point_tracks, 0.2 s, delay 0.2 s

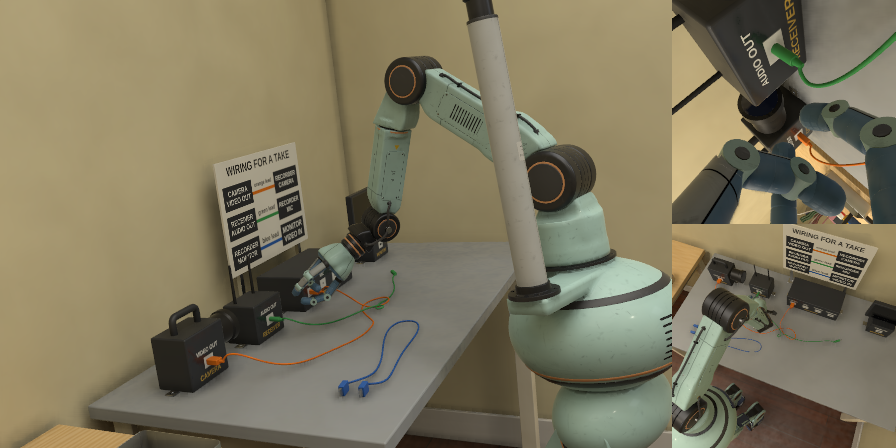R -85 161 1687, -76 65 -5, 46 48 -75, 31, tips 0 28 102, 18 11 146, -18 10 146. Base. Camera 587, -12 -97 -20
0: (337.7, 258.1, 1.693)
1: (294.6, 285.4, 1.706)
2: (303.7, 297.4, 1.668)
3: (0.000, 0.028, 0.102)
4: (0.018, 0.011, 0.146)
5: (-0.018, 0.010, 0.146)
base: (0.000, 0.000, 0.000)

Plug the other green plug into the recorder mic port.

0: (337.8, 258.0, 1.693)
1: (294.7, 285.3, 1.706)
2: (303.7, 297.2, 1.669)
3: (0.000, 0.029, 0.102)
4: (0.019, 0.010, 0.147)
5: (-0.018, 0.010, 0.147)
base: (0.007, -0.018, 0.000)
